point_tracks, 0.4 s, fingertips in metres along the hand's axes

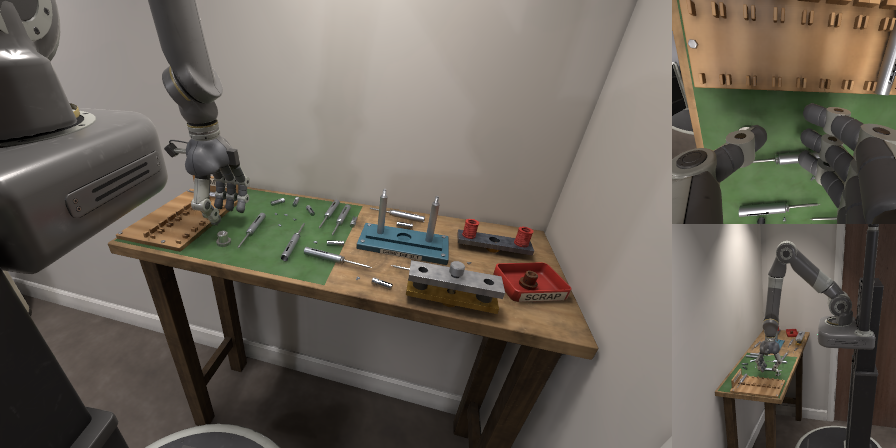R -266 -35 785, 0 83 56, 28 -54 79, 37, tips 0 -31 175, 30 29 178, 0 29 178, -30 29 178. Base. Camera 1254, 2 -86 -51
0: (210.2, 160.0, 0.717)
1: (214.2, 214.2, 0.762)
2: (227.6, 201.8, 0.808)
3 thumb: (0.000, -0.031, 0.175)
4 index: (0.030, 0.029, 0.178)
5 middle: (0.000, 0.029, 0.178)
6 ring: (-0.030, 0.029, 0.178)
base: (0.000, 0.000, 0.000)

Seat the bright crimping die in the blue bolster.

0: (209.3, 154.4, 0.704)
1: (214.2, 210.0, 0.748)
2: (225.7, 197.4, 0.795)
3 thumb: (0.000, -0.032, 0.175)
6 ring: (-0.030, 0.030, 0.178)
